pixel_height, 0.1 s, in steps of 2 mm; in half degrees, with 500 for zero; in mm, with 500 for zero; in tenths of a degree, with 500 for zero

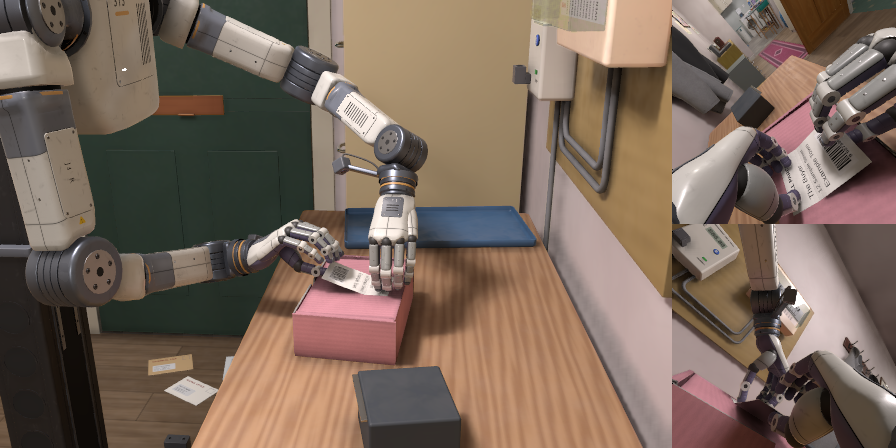R -18 449 1075, 86 38 -34, 36 -93 -12, 23, tips 15 26 124, 21 64 126, 4 64 125, -12 64 122, -28 63 110. L 70 471 1051, 1 100 0, 21 0 98, 30, tips 15 -24 124, 21 -69 125, 4 -69 125, -12 -70 121, -27 -72 110. Base. Camera 1331, -1 34 94, 100 2 0

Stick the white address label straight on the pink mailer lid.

R330260441500500500505t500496500i500502500m500500500r500502499l501505499 L383280427500500500492t500493499i500503500m500502500l500500500 B500500500
